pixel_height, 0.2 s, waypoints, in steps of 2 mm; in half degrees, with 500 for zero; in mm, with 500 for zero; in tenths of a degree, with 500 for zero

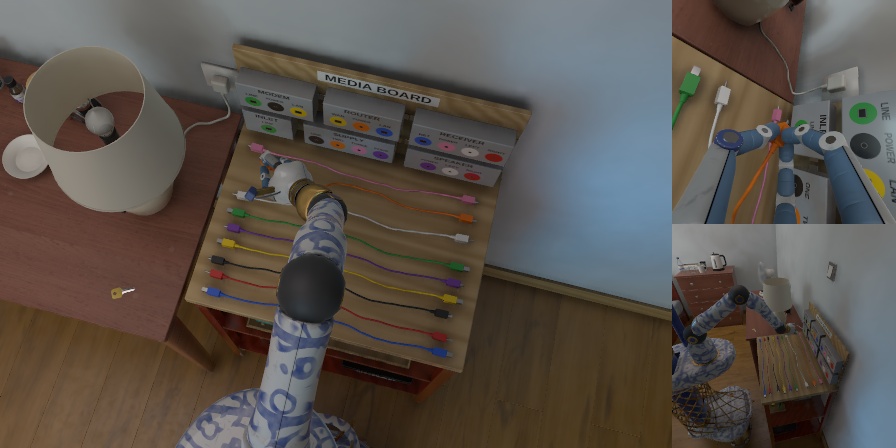R -142 1363 612, -50 58 65, 46 -46 76, 6, tips 0 -14 146, 5 3 142, -10 9 146. Base. Camera 2248, 0 94 33, 100 0 0

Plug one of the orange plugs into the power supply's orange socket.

R276166458500526504494t500510495i497499498m510490493 B501501500
